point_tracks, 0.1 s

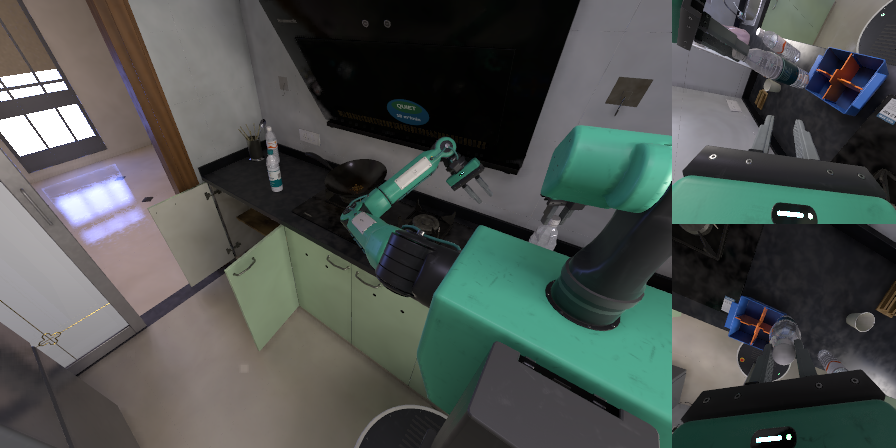R 614 -12 791, 8 70 71, 99 0 -11, 30. L 494 -92 936, 64 77 -5, -59 53 61, 30. Base. Camera 1687, -3 -78 -63
0: (574.5, 184.9, 0.706)
1: (542.6, 218.8, 0.794)
2: (561.7, 218.7, 0.789)
10: (459.1, 168.3, 0.942)
11: (476.2, 199.8, 0.951)
12: (489.8, 191.0, 0.921)
base: (0.000, 0.000, 0.000)

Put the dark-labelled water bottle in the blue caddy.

0: (562.5, 184.2, 0.706)
1: (535.6, 217.1, 0.795)
2: (543.1, 217.2, 0.794)
10: (459.2, 168.3, 0.942)
11: (476.3, 199.8, 0.951)
12: (489.9, 191.0, 0.921)
